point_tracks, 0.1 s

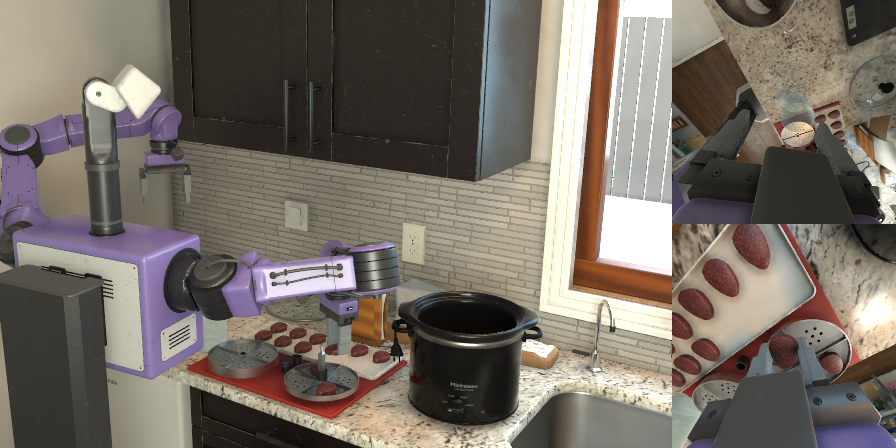R 6 280 1880, 0 96 28, 50 24 -83, 38. L -430 -62 2057, -1 96 27, 92 -10 38, 94. Base. Camera 1780, 1 -96 -27
0: (337.7, 295.6, 1.846)
1: (331.2, 339.5, 1.904)
2: (343.8, 348.7, 1.856)
10: (163.0, 151.9, 2.024)
11: (187.5, 196.7, 2.078)
12: (142.5, 200.5, 2.035)
base: (0.000, 0.000, 0.000)

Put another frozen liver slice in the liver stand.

0: (343.3, 301.6, 1.808)
1: (339.1, 346.5, 1.865)
2: (346.8, 355.9, 1.816)
10: (163.0, 151.8, 2.024)
11: (187.5, 196.6, 2.078)
12: (142.5, 200.5, 2.035)
